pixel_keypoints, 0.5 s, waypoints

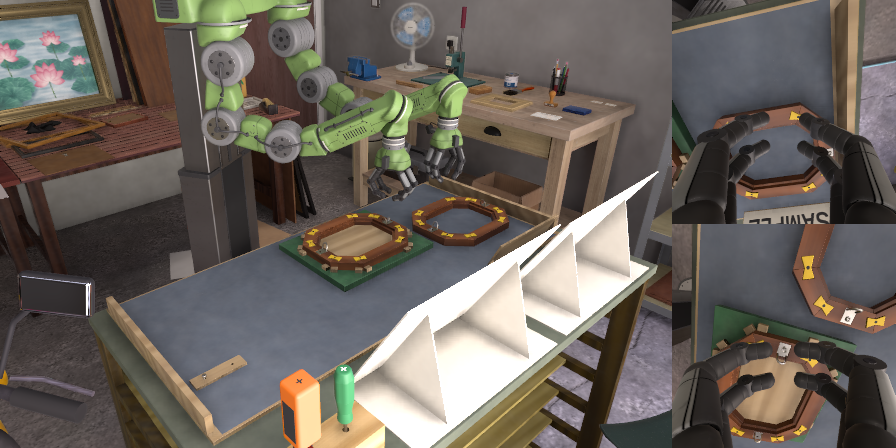R 154 -73 1514, 2 89 46, 85 23 -48, 20, tips 19 -18 130, 18 18 130, -18 18 130, -18 -18 130. L 325 -149 1653, 2 89 46, 88 -23 42, 32, tips 19 24 146, 18 -24 147, -18 -24 147, -18 24 147. Base. Camera 1633, -2 -89 -46

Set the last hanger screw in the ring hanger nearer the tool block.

R556399501550457499560461502t500500500i500500500m500500500r500500500 L609369501612424500601428502i500500499m500500500r500501500 B478462500
